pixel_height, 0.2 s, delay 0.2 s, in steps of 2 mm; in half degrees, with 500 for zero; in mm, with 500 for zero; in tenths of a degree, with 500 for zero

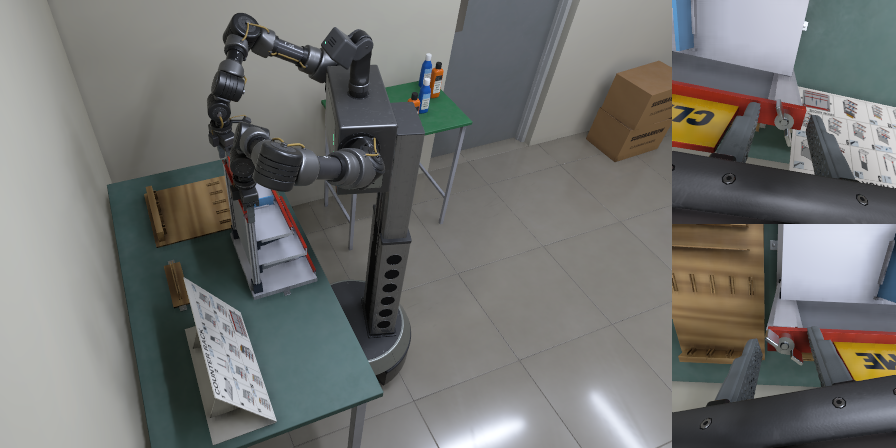R -340 1175 1444, -1 100 0, 62 1 -79, 46. L -234 1174 1185, -1 100 0, 36 0 -93, 47. Base. Camera 2428, 2 72 70, 100 -3 0

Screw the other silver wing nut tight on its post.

R225158627500427500500 L248212627501427499500 B500500500
